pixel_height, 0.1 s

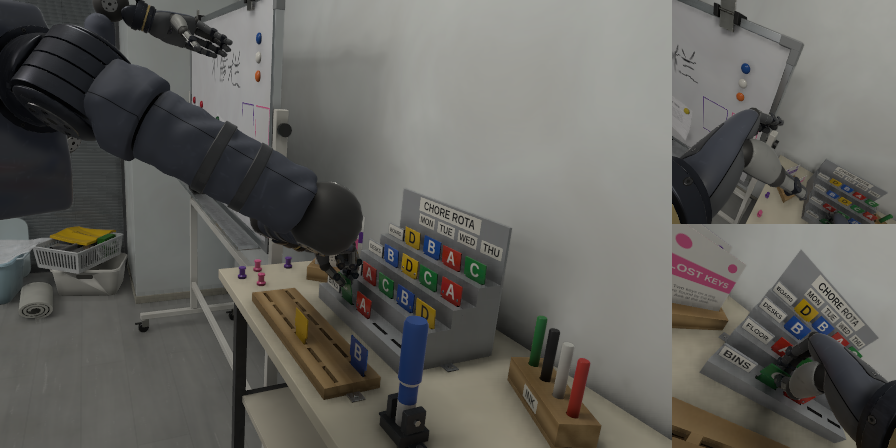R 44 385 999, 36 93 13, 84 -38 40, 0, tips 15 39 124, 24 52 125, 6 53 125, -10 42 56, -22 41 51. L -285 -71 1223, 83 49 -27, -38 15 -91, 96, tips 15 12 123, 21 -106 124, 4 -106 125, -13 -107 122, -28 -104 102. Base. Camera 468, 2 26 97, 100 -7 0

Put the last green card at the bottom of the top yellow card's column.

R346279080t501510497i499495498m500496498r500500500l500500500 L211044539 B500500500
